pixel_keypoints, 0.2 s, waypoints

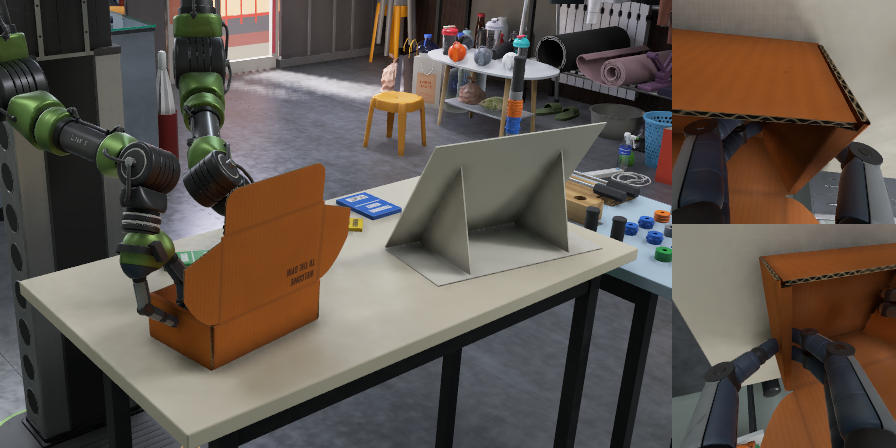R -251 143 1435, 37 86 34, 62 -50 60, 4, tips 0 -13 144, 12 8 146, -12 9 146. L -108 120 1601, 23 96 14, 68 -27 69, 46, tips 0 32 145, 12 -32 147, -12 -30 147. Base. Camera 1555, 3 -92 -38

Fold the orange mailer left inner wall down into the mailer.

R310535501338637501346626499t500520490i500483491m500483491 L424504502452593500428609503t500496500i500502499m500505500 B500500501
